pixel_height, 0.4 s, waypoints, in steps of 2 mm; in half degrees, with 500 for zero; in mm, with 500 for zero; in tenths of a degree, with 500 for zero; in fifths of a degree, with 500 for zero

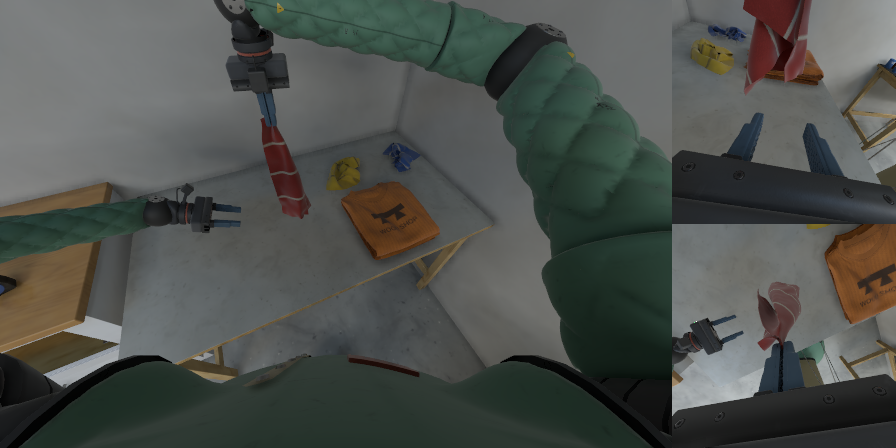R -151 273 509, 0 100 0, 99 0 15, 2. L -321 571 457, 91 36 20, 23 -2 -97, 50. Base. Head 0 53. Camera 1553, 0 80 60, 100 0 0

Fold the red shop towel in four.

R270118640501472500498 L240214490502504492500 B500500500 E500500
